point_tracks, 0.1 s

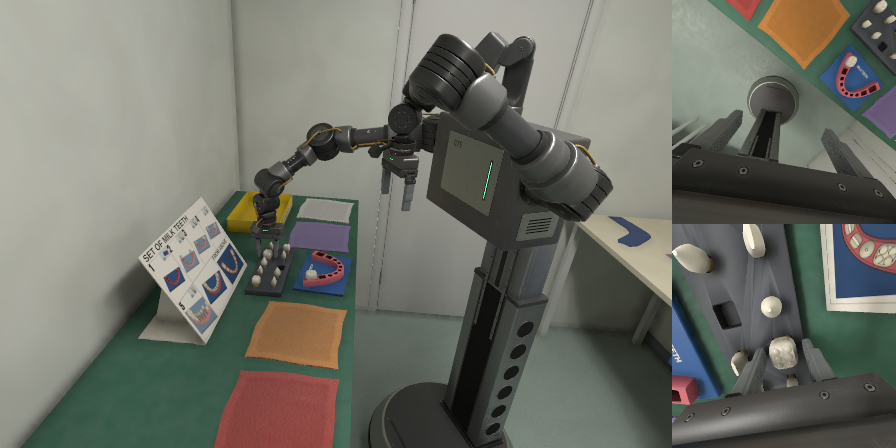R -255 110 1483, -5 90 43, -100 -7 3, 50. L 156 -70 1049, -6 90 43, -33 -42 85, 110. Base. Camera 1588, 6 -90 -43
0: (265.9, 223.4, 1.431)
1: (275.9, 253.1, 1.482)
2: (257.4, 251.7, 1.484)
10: (399.8, 152.1, 0.998)
11: (383.4, 188.1, 1.104)
12: (406.0, 206.0, 0.994)
base: (0.000, 0.000, 0.000)

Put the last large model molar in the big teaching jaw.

0: (265.9, 223.4, 1.431)
1: (270.6, 252.6, 1.482)
2: (262.6, 252.0, 1.483)
10: (399.8, 152.1, 0.998)
11: (383.5, 188.1, 1.104)
12: (406.0, 206.0, 0.994)
